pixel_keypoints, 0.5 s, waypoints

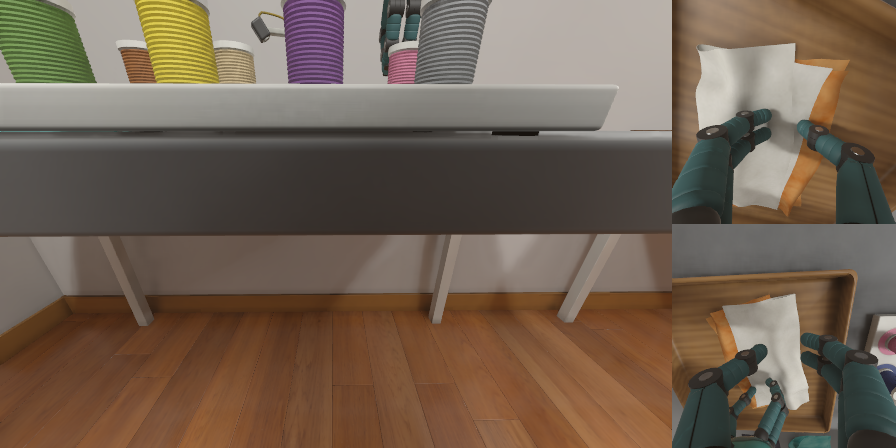R 83 -244 334, 1 90 44, 2 44 -90, 36, tips 0 -27 145, 12 26 146, -12 26 146. L -49 -201 412, 1 93 38, -32 -35 88, 28, tips 0 23 145, 12 -22 147, -12 -22 147. Base. Head 0 23. Camera 3, 0 -92 -39

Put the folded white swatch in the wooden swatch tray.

R564110500550260506559247493t500499500i500501500m500500500 L468217502470339496475336508t500500500i500500500m500499500 B500500500
